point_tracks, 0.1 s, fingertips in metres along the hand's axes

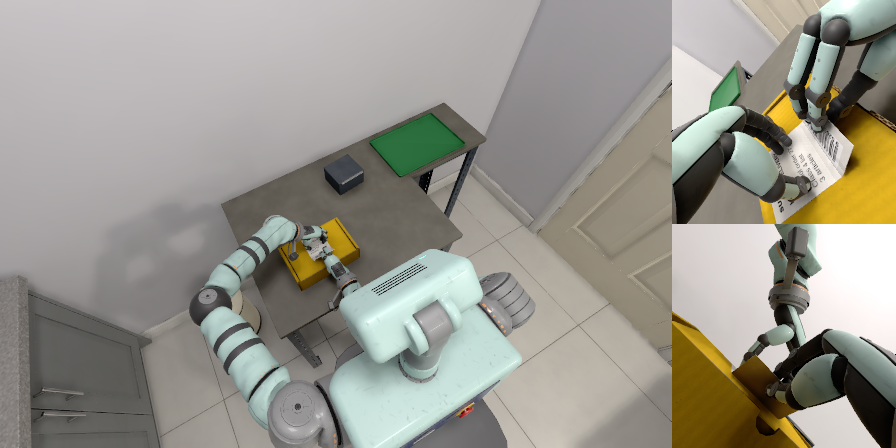R -40 99 1067, -36 -32 88, -36 -82 -44, 0, tips 13 33 104, 18 44 105, 4 44 105. L -67 68 1103, 7 52 85, -84 49 -23, 37, tips 13 -14 104, 18 -64 105, 3 -64 105. Base. Camera 1852, -7 -52 -85
0: (336.0, 269.6, 0.961)
1: (324.0, 255.7, 1.071)
2: (321.7, 250.9, 1.062)
3 thumb: (0.013, 0.033, 0.104)
4 index: (0.018, 0.044, 0.105)
5 middle: (0.004, 0.044, 0.105)
10: (310.4, 224.9, 1.000)
11: (307.9, 247.5, 1.096)
12: (322.4, 239.0, 1.109)
13 thumb: (0.013, -0.014, 0.104)
14 index: (0.018, -0.064, 0.105)
15 middle: (0.003, -0.064, 0.105)
base: (0.000, 0.000, 0.000)

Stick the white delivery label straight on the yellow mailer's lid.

0: (333.3, 264.2, 0.954)
1: (323.5, 254.6, 1.069)
2: (320.9, 249.5, 1.062)
3 thumb: (0.013, 0.034, 0.104)
4 index: (0.018, 0.045, 0.105)
5 middle: (0.004, 0.045, 0.105)
10: (310.5, 225.6, 1.004)
11: (307.8, 248.2, 1.099)
12: (322.3, 239.7, 1.112)
15 middle: (0.003, -0.064, 0.106)
